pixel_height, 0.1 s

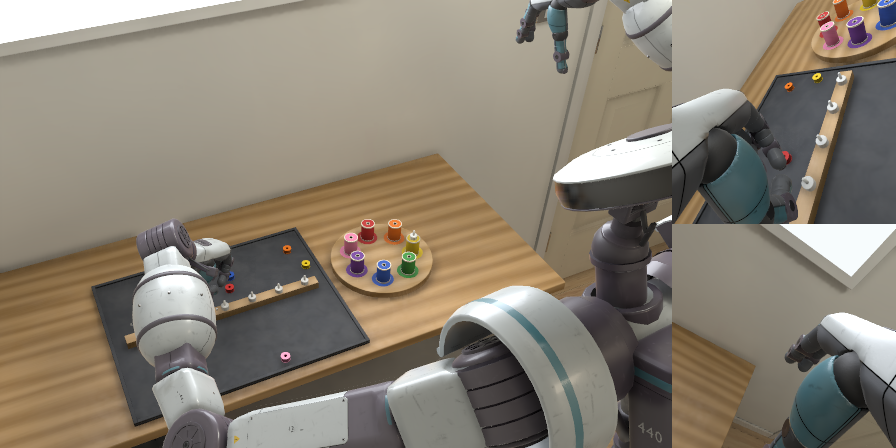R 439 741 1453, 0 100 0, -36 0 93, 119, tips 21 -14 152, 30 130 154, 6 130 155. L -254 1186 1186, 1 100 1, -37 1 -93, 0, tips 24 -44 134, 27 -73 136, 9 -54 93. Camera 1272, 0 64 77, 100 -1 0

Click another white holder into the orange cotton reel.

R542049531t500500500 L190297081499497501500t500500500i499500500m500500500
